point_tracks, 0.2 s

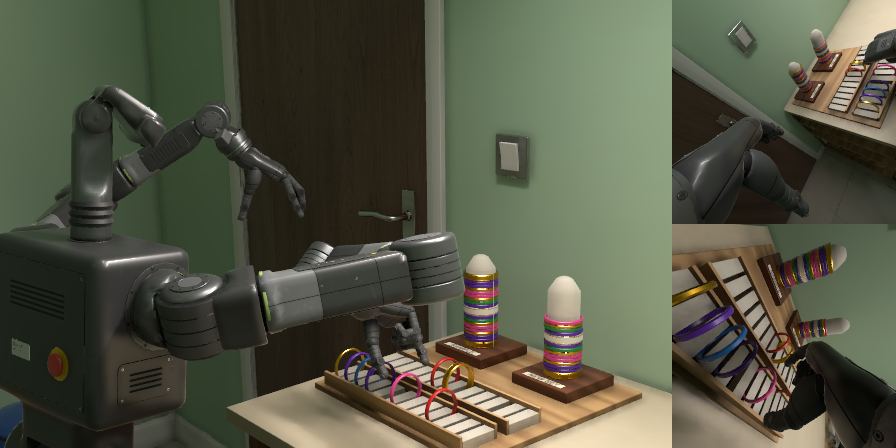R 116 241 1613, 35 91 -25, 81 -16 56, 52, tips 15 1 125, 15 93 125, 6 43 74, -10 40 66, -21 39 60. L -132 -22 1910, 4 98 22, -99 6 -9, 96, tips 15 12 123, 21 -106 124, 4 -106 125, -13 -107 122, -28 -104 102. Base. Camera 691, -3 -97 -22
0: (377.7, 298.8, 1.643)
1: (386.4, 368.5, 1.593)
2: (418.5, 358.4, 1.633)
3: (0.015, 0.001, 0.125)
4: (0.015, 0.093, 0.125)
5: (0.006, 0.043, 0.074)
6: (-0.010, 0.040, 0.066)
7: (-0.021, 0.039, 0.060)
10: (266.9, 153.7, 1.884)
11: (241.4, 213.9, 1.905)
12: (298.5, 210.5, 1.916)
13: (0.015, 0.012, 0.123)
14: (0.021, -0.106, 0.124)
15: (0.004, -0.106, 0.125)
16: (-0.013, -0.107, 0.122)
17: (-0.028, -0.104, 0.102)
base: (0.000, 0.000, 0.000)

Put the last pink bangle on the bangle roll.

0: (377.8, 310.7, 1.648)
1: (387.1, 380.4, 1.599)
2: (417.9, 370.5, 1.638)
3: (0.015, 0.003, 0.125)
4: (0.015, 0.089, 0.125)
10: (266.8, 153.7, 1.884)
11: (241.4, 213.8, 1.905)
12: (298.4, 210.5, 1.916)
